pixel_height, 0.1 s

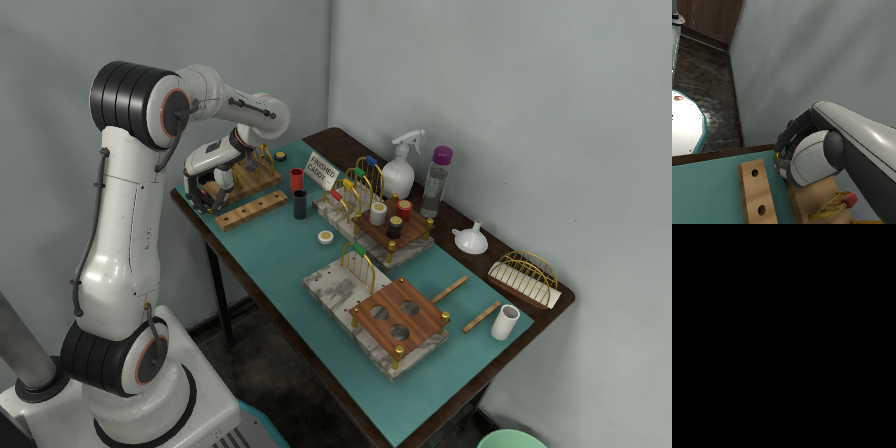R -279 759 856, -7 100 -1, -100 -7 2, 0, tips 21 55 175, 34 84 178, 8 69 176, -14 61 79, -31 60 72. Base. Camera 808, 3 69 73, 100 -5 0

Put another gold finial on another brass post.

R213200074501506501500t501507498i499494498m500498499r500500500l501499500 B500500500
